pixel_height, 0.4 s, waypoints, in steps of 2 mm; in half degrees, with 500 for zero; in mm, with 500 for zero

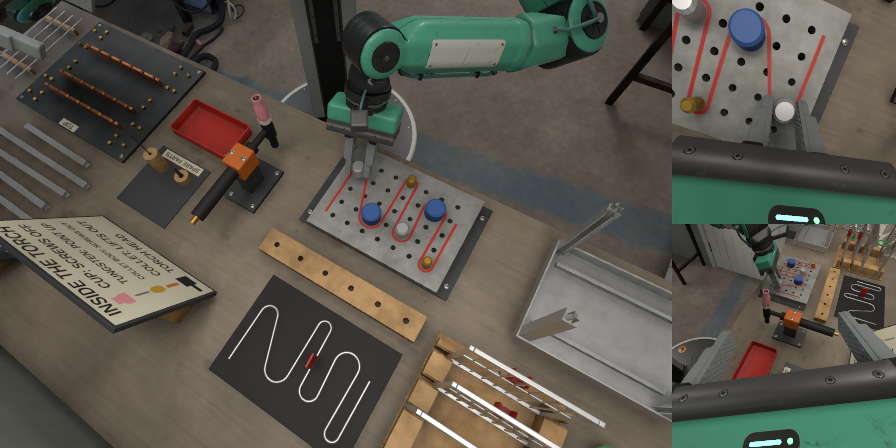R -388 324 436, 86 46 -22, -12 -22 -97, 110. L -12 585 358, -14 92 -36, -94 0 35, 23. Camera 1454, -8 92 39, 100 9 0

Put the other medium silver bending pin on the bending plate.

R059022565500500500500 L358170428500500500477
